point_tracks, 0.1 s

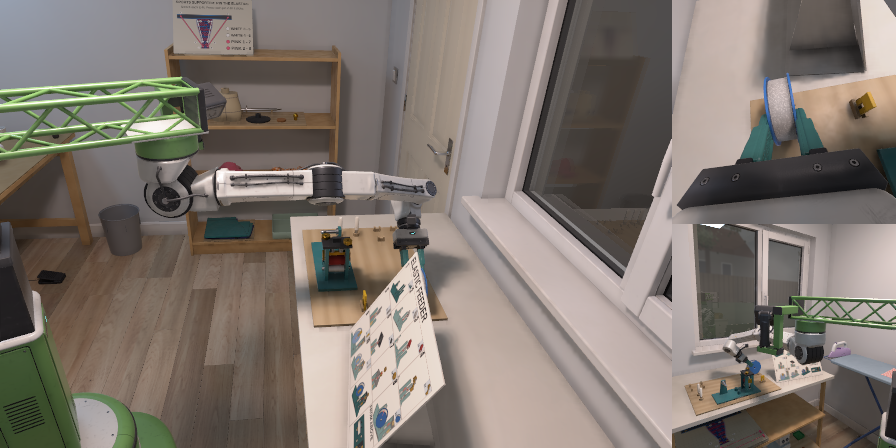R 224 137 1353, 6 96 -29, -99 2 -12, 34. Base. Camera 1659, 3 -88 -47
0: (408.7, 230.5, 1.387)
1: (422.0, 270.2, 1.356)
2: (403.9, 270.9, 1.350)
base: (0.000, 0.000, 0.000)

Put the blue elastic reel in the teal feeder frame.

0: (409.8, 220.6, 1.371)
1: (421.8, 260.6, 1.340)
2: (406.5, 261.1, 1.334)
base: (0.000, 0.000, 0.001)
